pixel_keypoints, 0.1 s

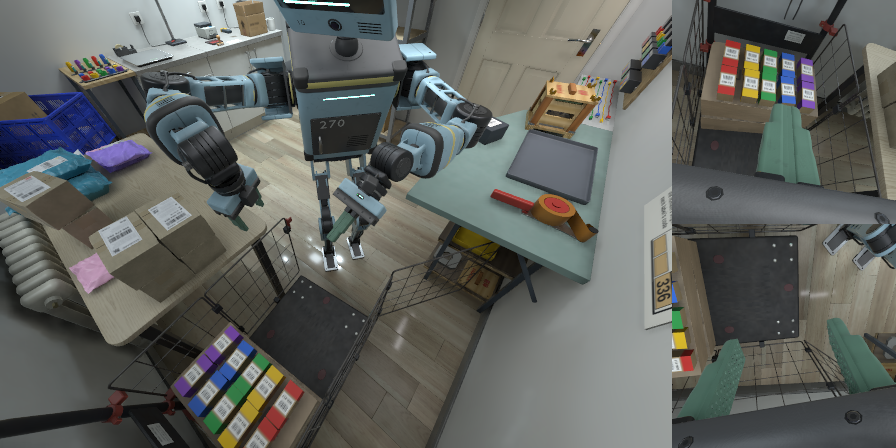R -213 -25 594, 3 47 88, 37 -82 43, 66. L -5 27 539, -61 79 10, -73 -61 32, 0. Base. Camera 1490, -2 -64 -77

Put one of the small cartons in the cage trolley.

R396442497407507498424466498 L530457498493513500502524496 B487498495
